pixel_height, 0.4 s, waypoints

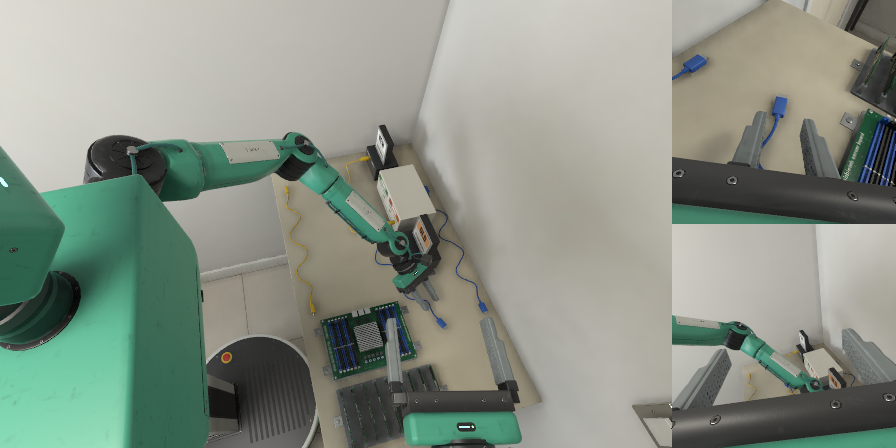R 132 424 104, -1 7 100, 100 -1 1, 110. L 279 959 314, 55 54 -64, -76 0 -65, 34. Base. Camera 1019, 0 85 52, 100 0 0

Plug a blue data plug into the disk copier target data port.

R440329595 L439317021500494500500 B500500500
